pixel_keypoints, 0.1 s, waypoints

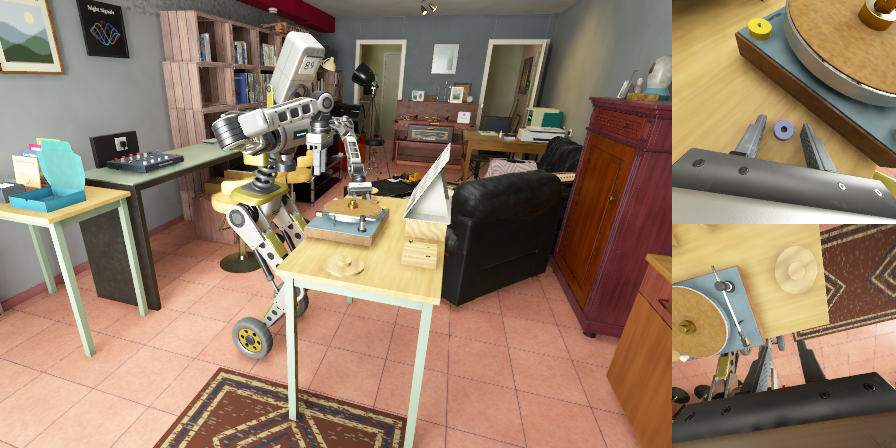R -52 -177 1185, -4 92 38, -32 35 -88, 36. L 126 -80 1716, 12 92 -37, -98 5 -19, 48. Base. Camera 581, 2 -93 -37

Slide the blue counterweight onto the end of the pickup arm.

R484361500486415501480420501 L522440500523474502529473498 B500500500
